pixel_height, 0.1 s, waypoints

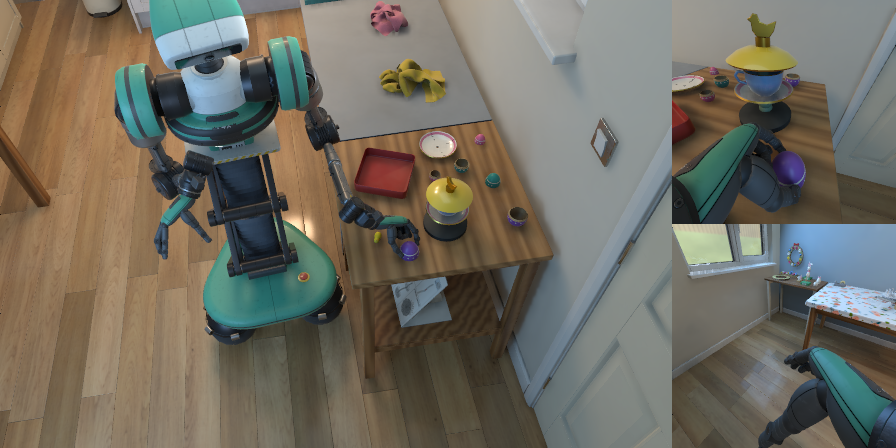R -462 1206 869, 22 84 -50, -92 0 -39, 96, tips 15 -12 123, 21 106 124, 4 106 125, -13 107 122, -28 104 102. L 139 1425 995, 40 77 -49, -78 0 -63, 31, tips 15 -15 124, 15 -78 125, 6 -44 63, -10 -41 57, -21 -41 52. Base. Camera 1448, -4 79 61, 100 6 0

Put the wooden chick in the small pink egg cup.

R185245242500500500500 L408247021500500500484t501488499i501510499m500500500r500501501l500500500 B500500500
